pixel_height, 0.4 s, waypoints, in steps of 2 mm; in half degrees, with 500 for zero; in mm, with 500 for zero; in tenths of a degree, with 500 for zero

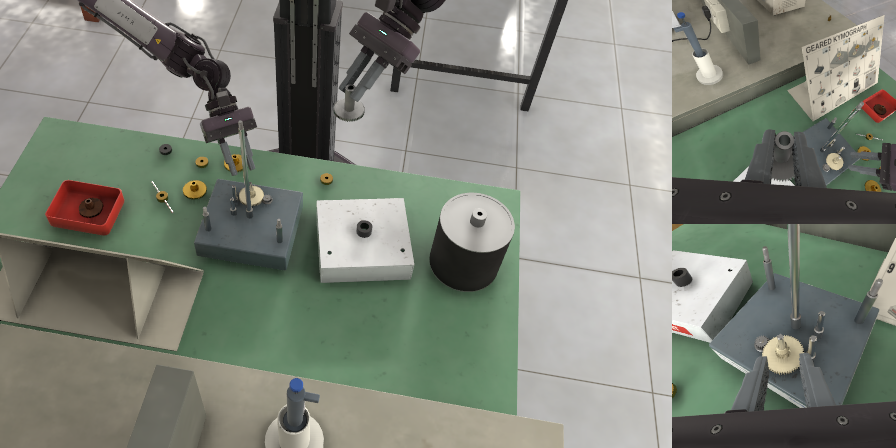R -162 1146 1006, 32 64 -69, -91 1 -42, 30. L 59 816 900, -56 64 -53, -69 0 73, 17. Base. Camera 2025, 3 80 60, 100 -4 0

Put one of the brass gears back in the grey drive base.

R192158417500505501500 L350088605500500500483 B500500500
